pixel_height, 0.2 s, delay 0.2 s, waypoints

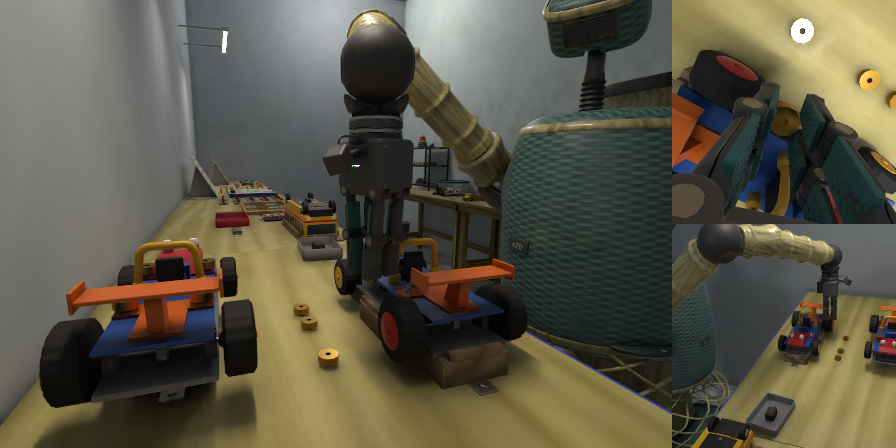R 45 126 442, -1 100 0, -56 0 83, 20. Camera 246, 0 18 98, 100 0 0

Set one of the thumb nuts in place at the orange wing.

R403257124500486500492
